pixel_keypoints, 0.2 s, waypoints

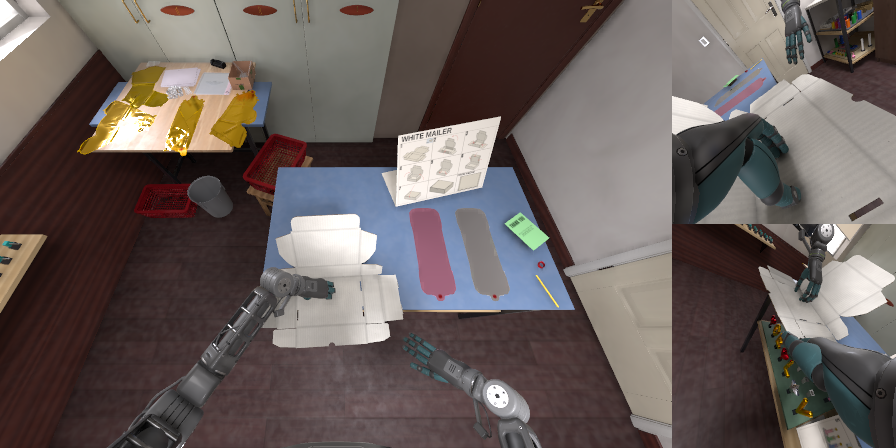R 303 451 714, 3 46 89, -77 -55 31, 28, tips 55 104 74, 26 141 100, 5 153 102, -17 145 97. L -64 260 809, 0 44 90, -100 4 -2, 53, tips 15 -12 124, 22 -78 125, 4 -80 125, -13 -83 122. Base. Head 0 64. Camera 1638, 0 -44 -90

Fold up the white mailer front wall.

R610716498599716501588703497i500502497m500500501r500500500 L480599527470608520493606526t500501500i495484500m499491502r500500500 B500500500 E499500
